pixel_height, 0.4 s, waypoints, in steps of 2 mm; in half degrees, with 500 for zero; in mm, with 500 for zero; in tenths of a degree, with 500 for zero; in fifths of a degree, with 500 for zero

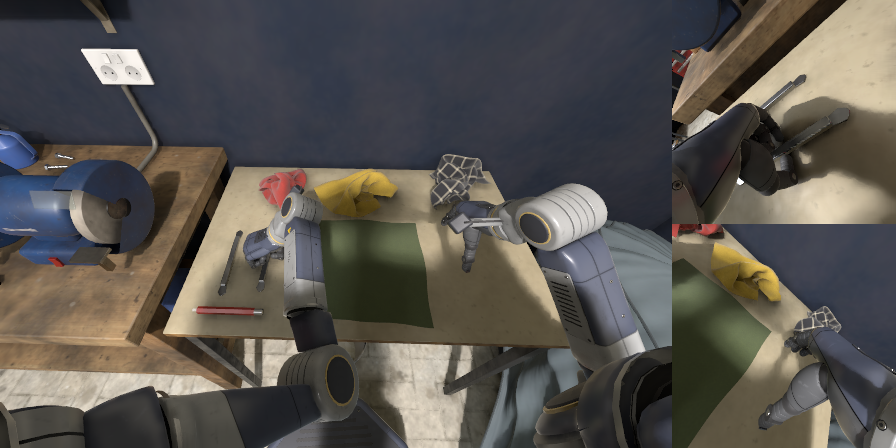R 253 457 332, 0 100 0, -5 0 100, 96, tips 15 -12 123, 21 106 124, 4 106 125, -13 107 122, -28 104 102. L -183 605 387, 0 100 0, 100 0 -5, 11, tips 17 -29 107, 17 -66 108, 6 -44 75, -10 -40 66, -22 -39 60. Base. Head -3 50. Camera 1401, 0 77 64, 100 0 0

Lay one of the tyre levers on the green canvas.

R455241472 L267257398500500500494t500497500i500508500m500500500r500500500l500500500 B500500500
